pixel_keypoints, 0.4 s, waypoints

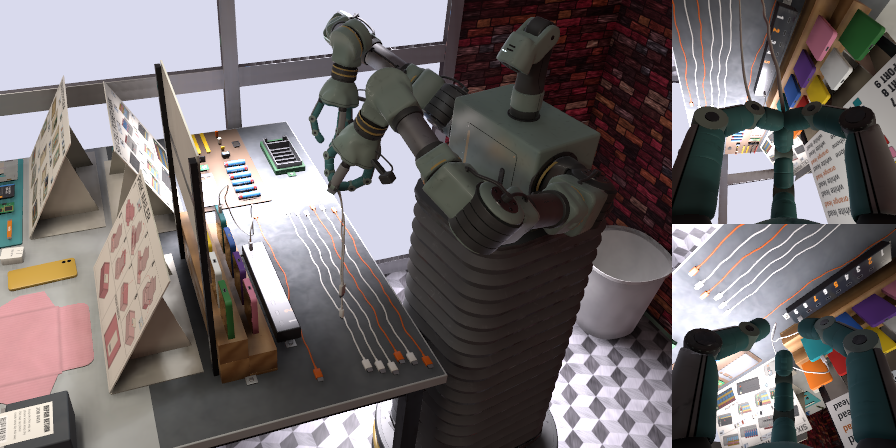R -13 -200 1636, -20 88 43, -67 19 -71, 29, tips 0 -23 147, 20 12 147, -19 11 146. L -2 -71 1334, -39 66 64, -37 52 -77, 0, tips 0 7 134, 7 -4 133, -7 -4 134. Base. Camera 1116, 3 -81 -59

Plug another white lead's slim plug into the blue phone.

R500341471496413472479416468t500500500i501500500m500499499 L518320458485394460490388461t500490493i488507490m512507490 B500500500
